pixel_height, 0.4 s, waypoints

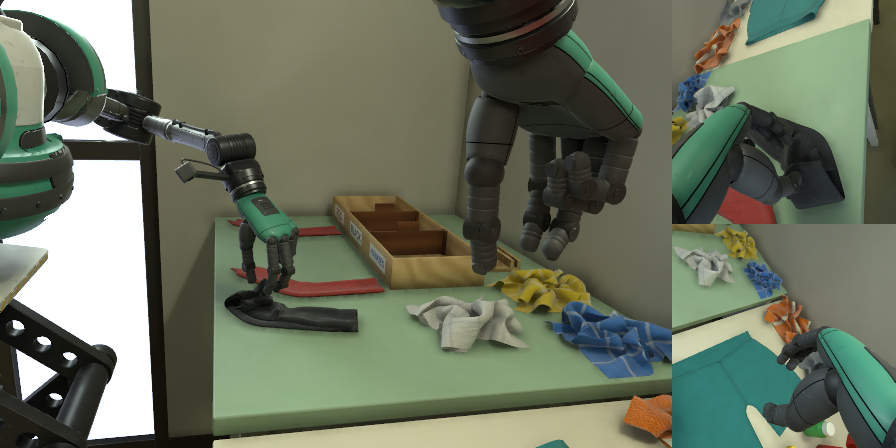R 122 99 338, -1 100 1, 78 0 63, 49, tips 15 15 125, 23 79 126, 6 79 126, -10 40 66, -22 39 59. L -106 319 813, -4 100 2, -76 -4 65, 33, tips 15 -23 124, 24 -71 125, 7 -71 125, -10 -41 66, -21 -39 59. Base. Camera 377, 1 26 97, 100 -4 0

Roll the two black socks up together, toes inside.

R513240278500500500500t500500500m500500500r500500500l500499499 L245273058488518488494t500495499i500503500m500503500r500500500l501500500 B500500500
